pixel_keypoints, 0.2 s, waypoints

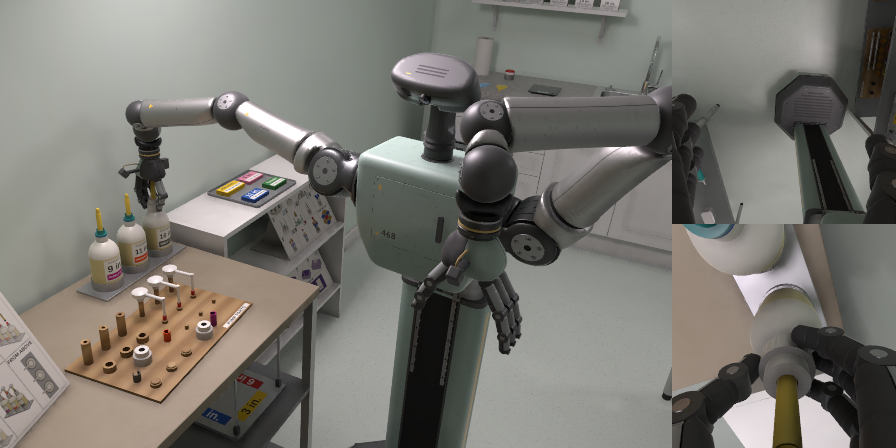R -545 -62 1813, -4 90 43, -74 -32 59, 36, tips 0 -25 145, 23 15 145, 0 28 147, -23 18 145. L 193 142 914, -4 90 44, -83 -28 49, 126, tips 0 76 145, 23 -74 147, 0 -74 147, -23 -74 147. Base. Camera 940, 5 -90 -44

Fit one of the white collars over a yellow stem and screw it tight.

R316411501325472500314462503t500499500i500501500m500500500r500501500 L638535500583614500672665500 B500500500
